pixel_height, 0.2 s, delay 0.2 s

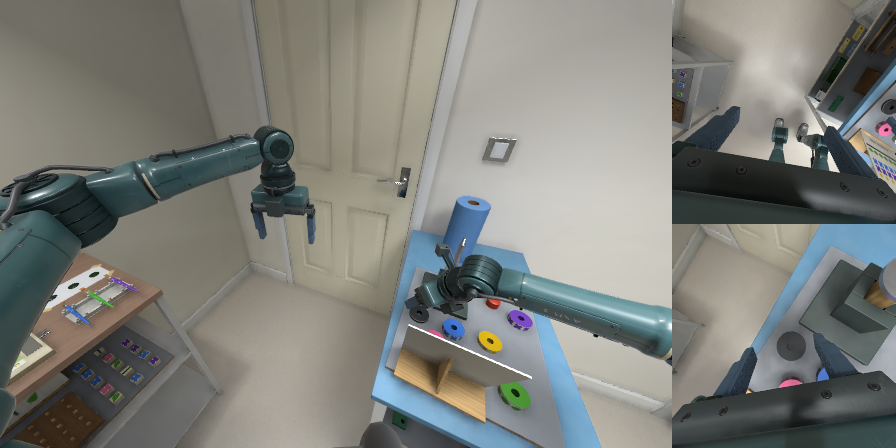R 227 482 381, -14 88 45, 95 0 31, 75. L -117 313 431, 0 100 0, 99 0 -16, 110. Base. Camera 569, 0 55 84, 100 0 0

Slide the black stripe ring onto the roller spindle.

R421301073500509500500 L286234256 B500500500
